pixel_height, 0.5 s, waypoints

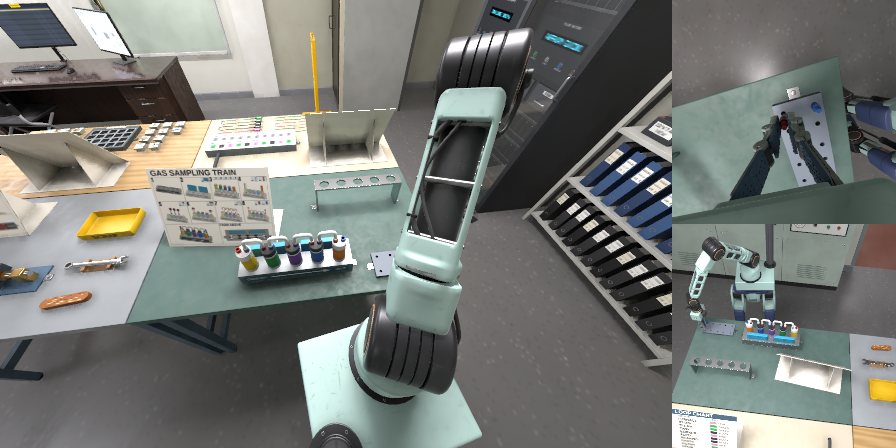R 332 685 445, 0 100 0, 11 0 -99, 13. Base. Head -16 52. Camera 753, 0 79 62, 100 0 0

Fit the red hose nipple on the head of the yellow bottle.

R412229153500500500487 B500500500 E500500
